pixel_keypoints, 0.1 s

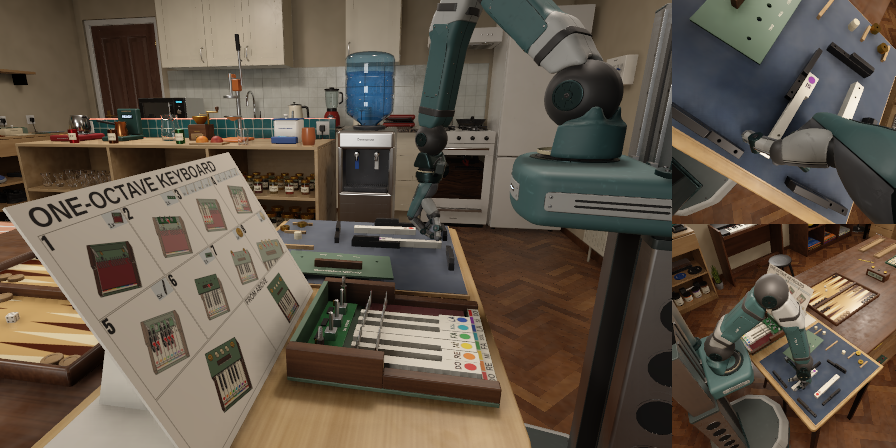R 256 28 1005, 58 82 5, -76 51 40, 0, tips 74 40 110, 20 49 123, 6 40 64. Base. Camera 341, -1 -96 -28

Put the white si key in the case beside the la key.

R565444499596499498589505498t500500500i500500500m500500501 B500500500
